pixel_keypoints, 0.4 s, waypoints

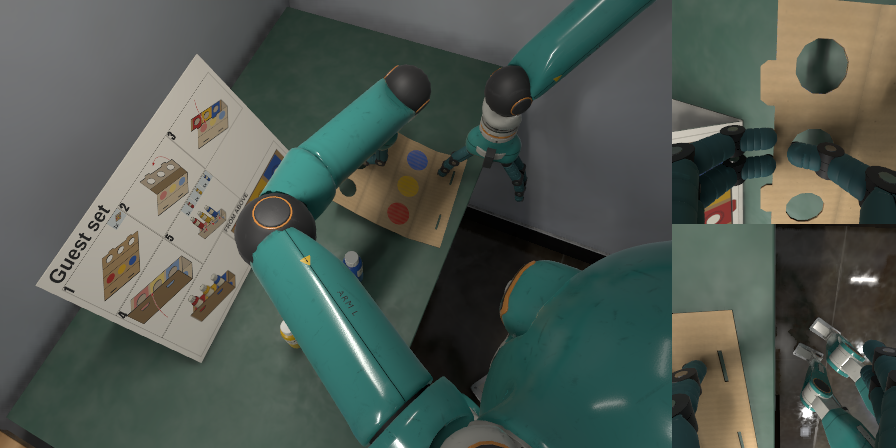R 278 -83 910, 9 48 87, 93 28 -25, 126, tips 0 -75 146, 12 73 147, -12 74 147. L 24 -131 901, -33 26 91, 88 44 19, 7, tips 0 11 130, 12 -13 130, -12 -13 130. Base. Camera 828, -8 -42 -90

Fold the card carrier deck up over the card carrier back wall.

R653376507606422507682450503t500501500i500500500m500500500 L519358537513409532503404538t500491493i500507497m500507496 B500500500
